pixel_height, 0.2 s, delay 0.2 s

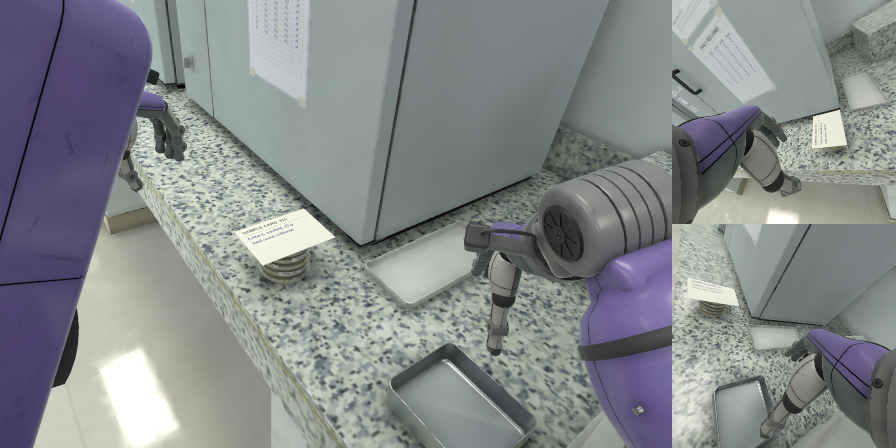R 205 361 361, 0 100 0, 15 0 99, 96, tips 15 -12 123, 21 106 124, 4 106 125, -13 107 122. L -216 315 534, 10 99 11, -43 14 -89, 60, tips 15 -9 124, 21 -84 126, 4 -84 125, -12 -84 122. Camera 576, 5 59 81, 100 -8 0

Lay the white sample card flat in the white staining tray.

R487301215 L178182216516525482467t500484500i500520500m500520500r500520500
